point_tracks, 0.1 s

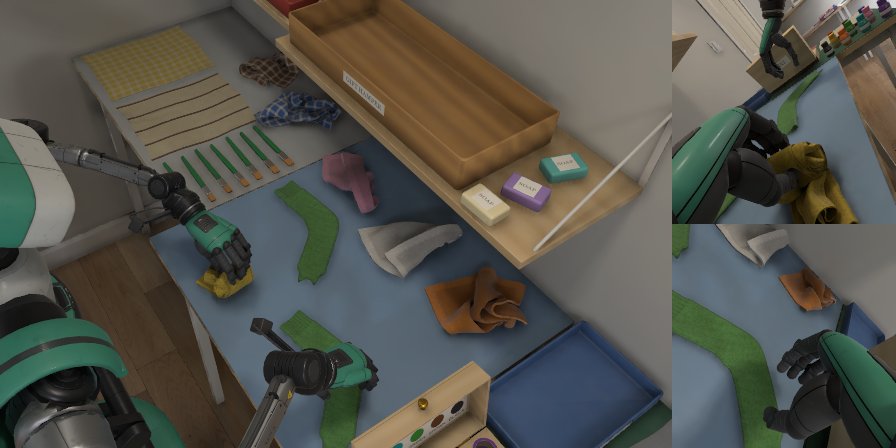R 5 274 1106, -1 67 75, 75 -49 45, 42, tips 15 18 124, 21 75 125, 4 76 125, -13 76 122, -27 78 109. L -215 105 1304, 33 82 47, -66 -15 73, 14, tips 16 -34 123, 21 -63 125, 4 -64 125, -12 -60 122, -27 -62 109. Base. Camera 1092, 1 -67 -75
0: (338.8, 346.3, 1.017)
1: (324.3, 394.1, 1.092)
2: (351.5, 372.1, 1.120)
3: (0.015, 0.018, 0.124)
4: (0.021, 0.075, 0.125)
5: (0.004, 0.076, 0.125)
6: (-0.013, 0.076, 0.122)
7: (-0.027, 0.078, 0.109)
10: (202.9, 226.5, 1.248)
11: (224.0, 273.2, 1.317)
12: (233.1, 276.7, 1.292)
13: (0.016, -0.034, 0.123)
14: (0.021, -0.063, 0.125)
15: (0.004, -0.064, 0.125)
16: (-0.012, -0.060, 0.122)
17: (-0.027, -0.062, 0.109)
base: (0.000, 0.000, 0.000)

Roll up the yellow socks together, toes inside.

0: (338.8, 346.3, 1.017)
1: (324.3, 394.1, 1.092)
2: (351.5, 372.2, 1.120)
4: (0.021, 0.076, 0.125)
5: (0.004, 0.075, 0.125)
7: (-0.028, 0.078, 0.109)
10: (197.6, 226.4, 1.264)
11: (223.9, 274.6, 1.319)
12: (231.3, 275.8, 1.295)
13: (0.016, -0.036, 0.123)
14: (0.021, -0.062, 0.124)
